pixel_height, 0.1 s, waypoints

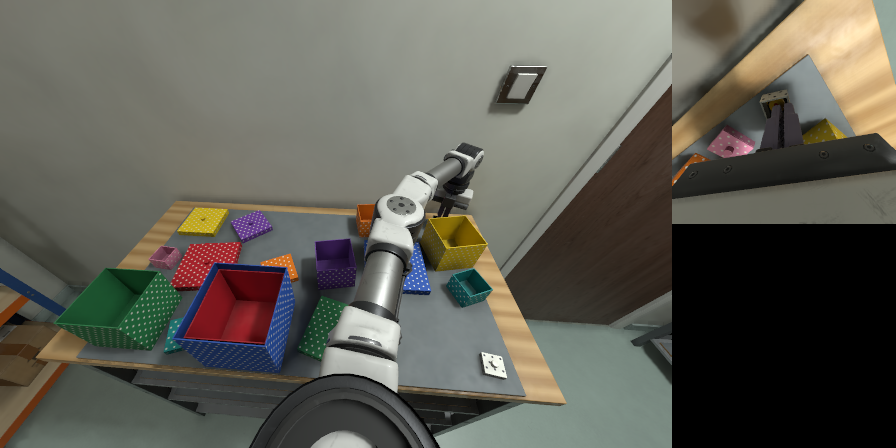R 355 544 598, -1 100 -1, 88 1 -47, 4. Base. Camera 588, 0 69 72, 100 0 0

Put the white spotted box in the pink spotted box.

R439219035501500501513 B500499500
